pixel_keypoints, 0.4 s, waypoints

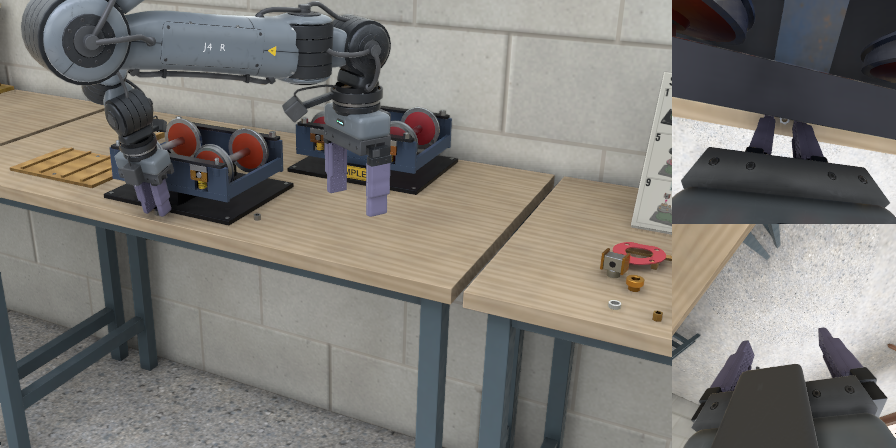R 28 -41 1196, 1 92 39, 51 33 -79, 94. L -351 -35 1677, 12 81 58, 89 17 -42, 27. Base. Camera 638, 0 -92 -39

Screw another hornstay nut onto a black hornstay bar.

R519330500 L306395500328475502314471498
